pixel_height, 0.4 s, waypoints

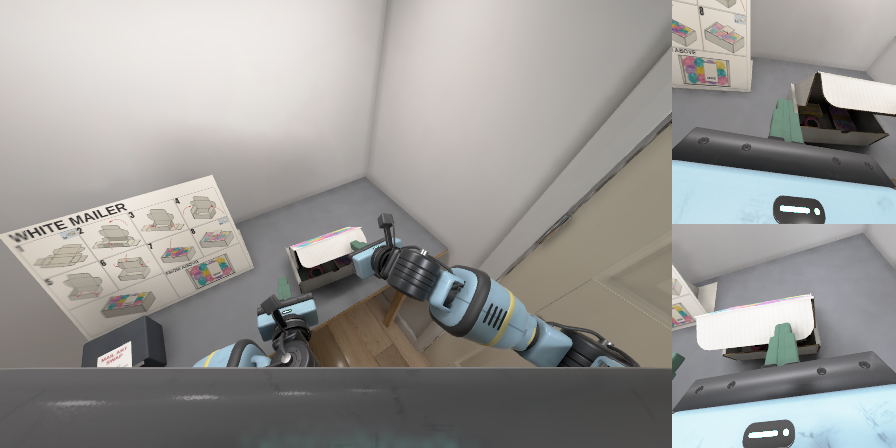R 51 459 351, -39 56 73, 88 0 48, 0. L -125 485 259, -31 31 90, 95 2 32, 0. Base. Head 0 47. Camera 619, 0 73 68, 100 0 0

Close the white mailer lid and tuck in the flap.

R355245159500500500501 L278263149462537499500 B500500500
